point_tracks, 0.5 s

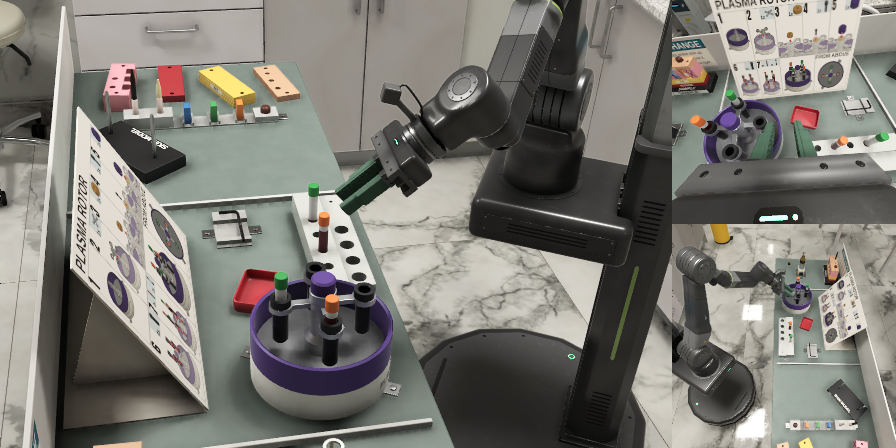R 17 -37 1322, -77 59 24, -18 -56 81, 27. Base. Camera 932, 4 -83 -56
0: (413.3, 145.8, 1.294)
1: (350.0, 206.4, 1.303)
2: (343.7, 188.5, 1.341)
base: (0.000, 0.000, 0.000)

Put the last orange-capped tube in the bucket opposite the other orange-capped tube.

0: (403.6, 131.1, 1.394)
1: (343.4, 185.4, 1.410)
2: (340.3, 169.5, 1.449)
